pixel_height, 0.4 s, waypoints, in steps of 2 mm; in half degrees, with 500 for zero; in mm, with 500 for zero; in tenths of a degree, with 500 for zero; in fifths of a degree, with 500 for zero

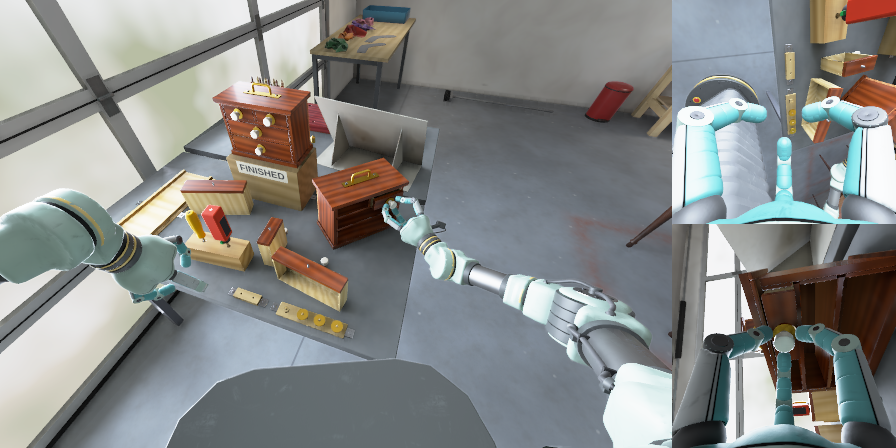R 177 569 600, -44 0 90, -56 79 -27, 31, tips 0 -24 146, 20 12 146, -21 12 147. L -291 461 279, 12 95 29, -13 -28 95, 43, tips 0 30 133, 25 -15 132, -26 -15 133. Base. Head -4 47. Camera 1511, 0 73 68, 100 0 0

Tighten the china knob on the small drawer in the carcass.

R393205471549500400501t500500500i500500500m501500500 L186279525500500500499t500500500i500500501m500500500 B500500500 E500500
